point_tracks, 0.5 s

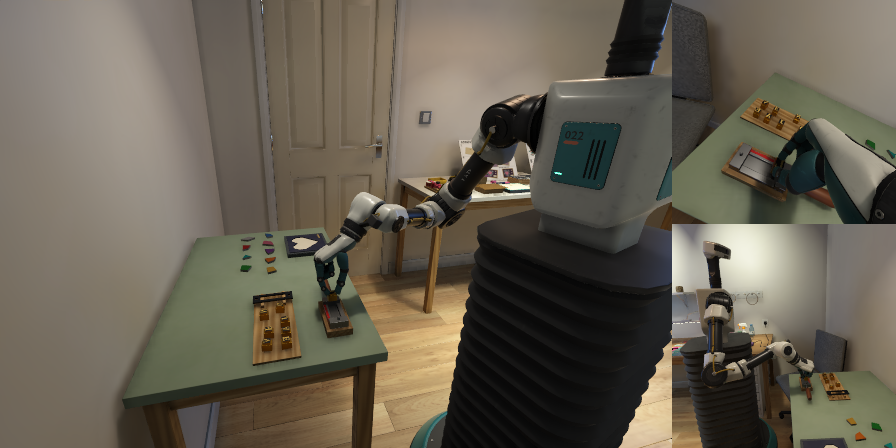R -10 162 768, 4 100 7, -97 5 -22, 4, tips 15 34 124, 16 59 125, 6 45 63, -10 43 56, -22 42 51. Camera 1280, 0 -93 -36
0: (329.0, 240.4, 0.760)
1: (335.7, 288.1, 0.771)
2: (326.3, 289.1, 0.766)
3: (0.015, 0.034, 0.124)
4: (0.016, 0.059, 0.125)
5: (0.006, 0.045, 0.063)
6: (-0.010, 0.043, 0.056)
7: (-0.022, 0.042, 0.051)

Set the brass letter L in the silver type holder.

0: (329.8, 242.4, 0.762)
1: (335.4, 290.1, 0.772)
2: (327.5, 290.8, 0.768)
3: (0.016, 0.047, 0.120)
4: (0.018, 0.047, 0.120)
7: (-0.022, 0.042, 0.052)
